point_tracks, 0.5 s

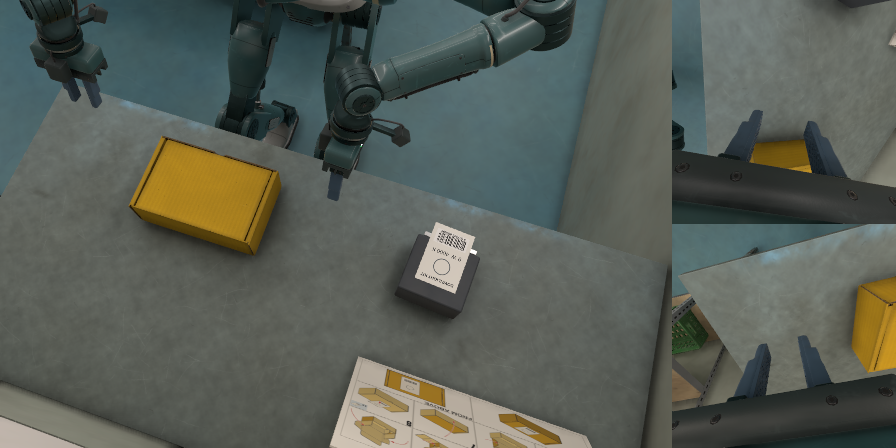R -469 -238 1077, -8 53 84, 95 30 -10, 33. L 6 -75 1034, -14 62 78, -32 71 -62, 49. Base. Camera 1080, 0 -32 -95
0: (63.7, 44.8, 0.975)
1: (71.4, 91.8, 1.079)
2: (97.1, 99.6, 1.074)
10: (348.4, 132.0, 0.941)
11: (331.9, 194.6, 1.013)
12: (344.1, 168.8, 1.056)
base: (0.000, 0.000, 0.000)

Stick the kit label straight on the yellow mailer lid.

0: (63.8, 44.7, 0.975)
1: (71.4, 91.7, 1.079)
2: (97.1, 99.5, 1.074)
10: (425.6, 140.4, 0.955)
11: (400.9, 207.6, 1.002)
12: (408.8, 187.5, 1.056)
